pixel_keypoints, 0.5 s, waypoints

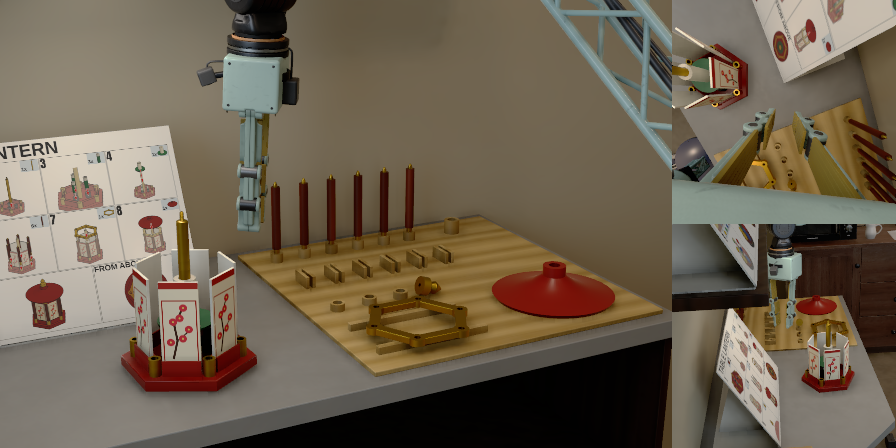R -127 -20 1688, -6 95 31, 8 -30 95, 36. Camera 675, 0 -95 -31

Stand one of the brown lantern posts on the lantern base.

R423363536410479544439469531
